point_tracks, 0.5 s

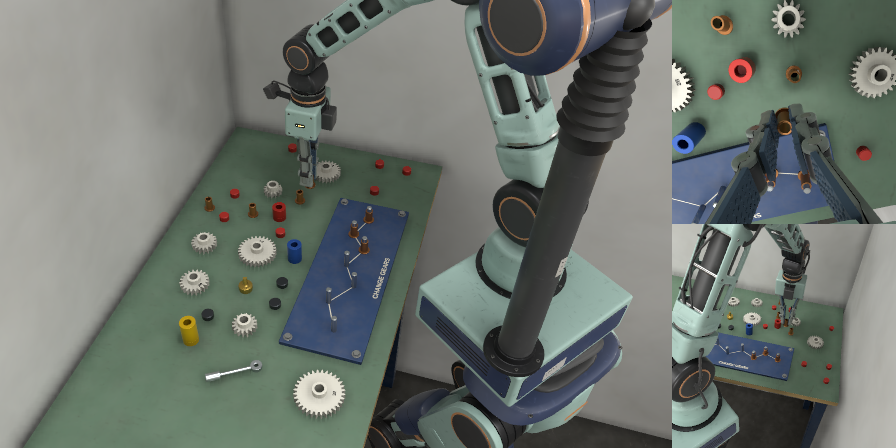R -55 -101 1374, -3 71 71, 28 -67 68, 14. Camera 992, 2 -71 -70
0: (307.3, 124.0, 1.289)
1: (304.8, 177.8, 1.362)
2: (310.1, 167.2, 1.385)

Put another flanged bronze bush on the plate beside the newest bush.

0: (334.8, 163.4, 1.208)
1: (332.1, 216.2, 1.285)
2: (335.2, 209.2, 1.299)
